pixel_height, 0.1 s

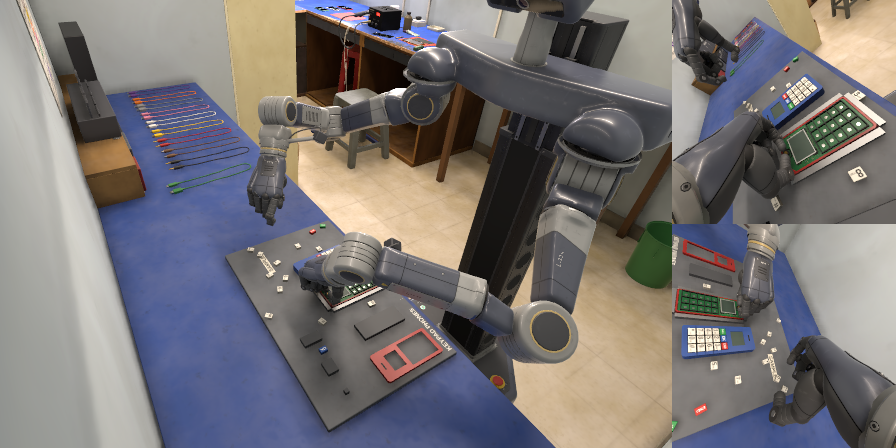R -115 567 752, 0 100 0, -14 0 -99, 28, tips 16 17 107, 16 77 108, 6 44 74, -10 40 66, -22 39 60. L 7 653 591, 0 100 0, 53 0 -85, 0, tips 18 -35 106, 19 -56 108, 7 -44 68, -10 -41 60, -21 -40 54. Base. Camera 673, 3 61 79, 100 -4 0

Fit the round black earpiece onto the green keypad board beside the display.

R275216106500500500499t500500500i500500500m500500500r500500500l501500500 L326296018500500500500t500497498i500502498m500500500r500500500l500501500
